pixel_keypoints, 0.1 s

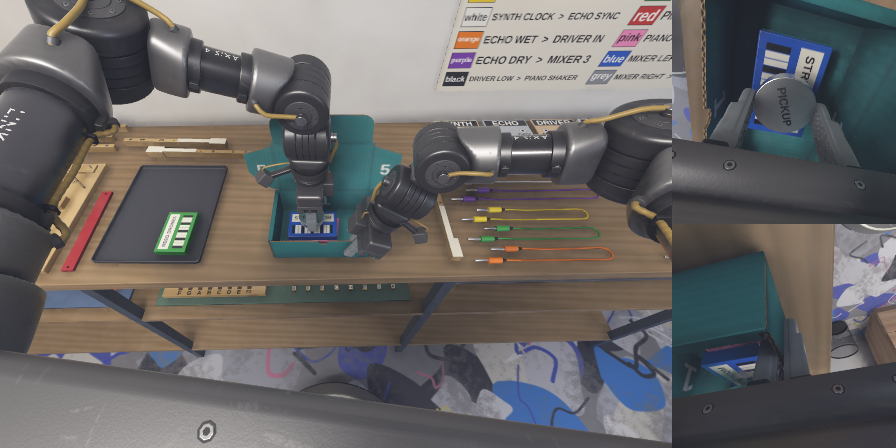R 30 54 648, -42 51 75, 0 83 -56, 3. L -51 -21 659, -2 58 81, 0 -81 58, 54. Base. Head 7 55. Camera 599, 0 -57 -82

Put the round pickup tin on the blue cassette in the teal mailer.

R542494502513531499513541504 L474436525478474518476510525 B500500500
